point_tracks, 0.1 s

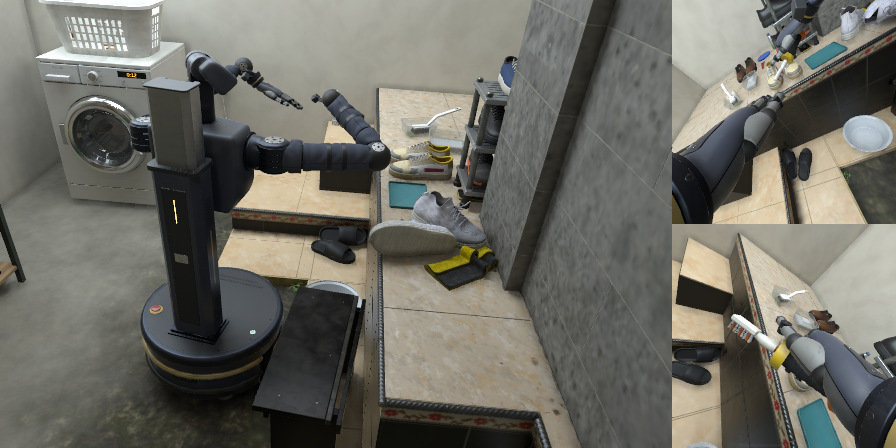R 59 -357 1967, 9 77 64, 63 -54 56, 0, tips 65 96 78, 21 44 89, 5 39 83, -11 37 78, -29 43 69. L -246 -447 2035, 8 91 40, -100 7 3, 30, tips 55 -104 75, 27 -143 97, 4 -153 102, -18 -145 98, -40 -123 85. Base. Camera 1564, 6 -85 -53
0: (347.6, 104.9, 1.891)
1: (348.4, 133.9, 1.962)
2: (351.5, 131.6, 1.973)
3: (0.065, 0.096, 0.078)
4: (0.021, 0.044, 0.089)
5: (0.005, 0.039, 0.083)
6: (-0.011, 0.037, 0.078)
7: (-0.029, 0.043, 0.069)
10: (270.9, 83.6, 1.987)
11: (268.8, 114.2, 2.036)
12: (280.8, 113.2, 2.035)
13: (0.055, -0.104, 0.075)
14: (0.027, -0.143, 0.097)
15: (0.004, -0.153, 0.102)
16: (-0.018, -0.145, 0.098)
17: (-0.040, -0.123, 0.085)
base: (0.000, 0.000, 0.000)

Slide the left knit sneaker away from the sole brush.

0: (347.7, 104.8, 1.892)
1: (348.4, 133.8, 1.962)
2: (351.5, 131.6, 1.973)
3: (0.064, 0.095, 0.080)
4: (0.021, 0.042, 0.083)
5: (0.005, 0.039, 0.077)
6: (-0.011, 0.037, 0.073)
7: (-0.029, 0.043, 0.067)
10: (271.0, 83.7, 1.988)
11: (268.8, 114.3, 2.037)
12: (280.8, 113.3, 2.035)
13: (0.056, -0.104, 0.075)
15: (0.004, -0.152, 0.103)
base: (0.010, 0.000, 0.021)
